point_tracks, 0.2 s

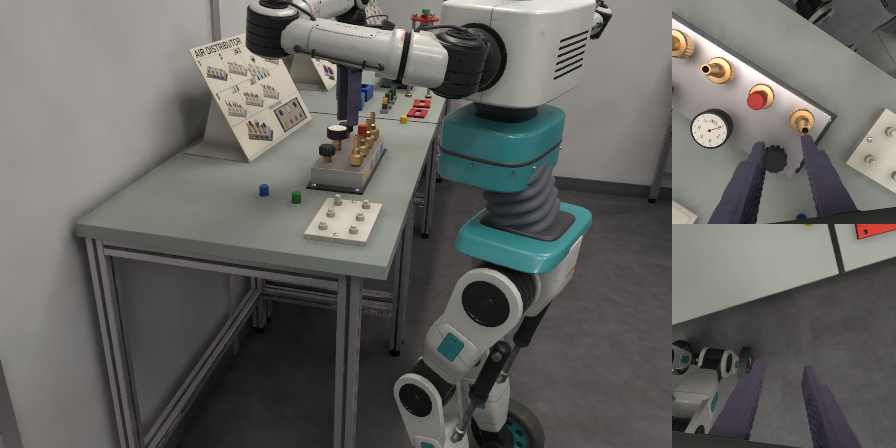R 369 -394 1683, -2 90 43, 63 -32 71, 40. L 26 -238 1374, -2 90 44, 44 40 -80, 38. Base. Camera 1390, 2 -90 -43
0: (475.3, 33.3, 1.631)
1: (464.7, 80.5, 1.662)
2: (475.0, 77.1, 1.704)
10: (348.4, 61.9, 1.322)
11: (352.6, 119.8, 1.351)
12: (340.8, 113.1, 1.398)
base: (0.000, 0.000, 0.000)

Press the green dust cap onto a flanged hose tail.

0: (475.2, 33.3, 1.631)
1: (464.7, 80.4, 1.662)
2: (475.0, 77.0, 1.704)
10: (333.9, 72.9, 1.298)
11: (338.4, 131.7, 1.327)
12: (326.8, 124.5, 1.373)
